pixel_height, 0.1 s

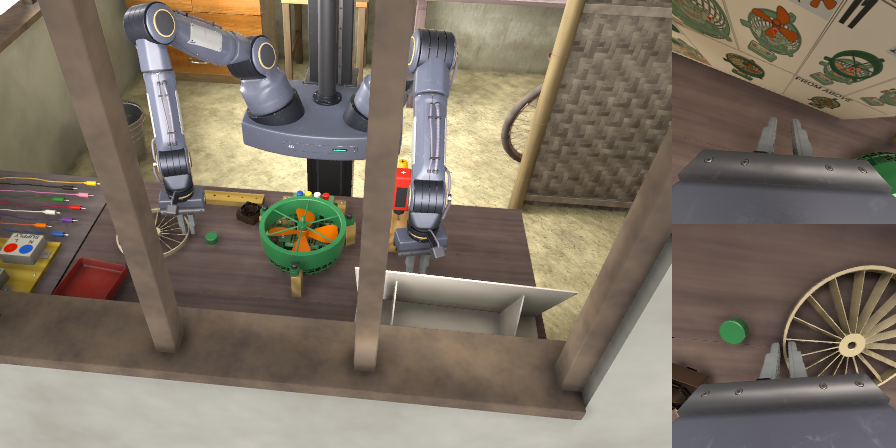R -379 1068 1124, 0 100 0, -100 0 -9, 11. L 199 993 913, 0 100 0, -99 0 -16, 20. Base. Camera 1085, 1 68 73, 100 -1 0

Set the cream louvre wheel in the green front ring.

R188228017500500500489 L415269092 B500500500
